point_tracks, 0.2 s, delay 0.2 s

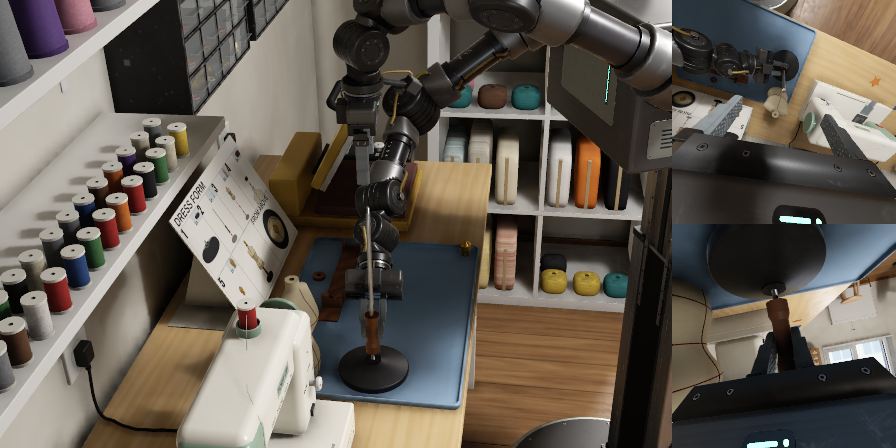R 70 205 1780, -6 89 -46, 99 1 -11, 21. L 51 -108 1603, 5 87 49, -9 50 -86, 110. Base. Camera 1167, -5 -87 -50
0: (373.6, 272.9, 1.835)
1: (360.7, 329.7, 1.782)
2: (382.0, 330.1, 1.778)
10: (362.0, 95.7, 1.544)
11: (362.0, 177.8, 1.547)
12: (366.7, 144.7, 1.659)
base: (0.000, 0.000, 0.000)

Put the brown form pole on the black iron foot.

0: (373.9, 278.0, 1.839)
1: (366.4, 334.8, 1.785)
2: (376.8, 335.1, 1.783)
10: (362.0, 95.7, 1.544)
11: (362.0, 177.8, 1.547)
12: (366.7, 144.8, 1.659)
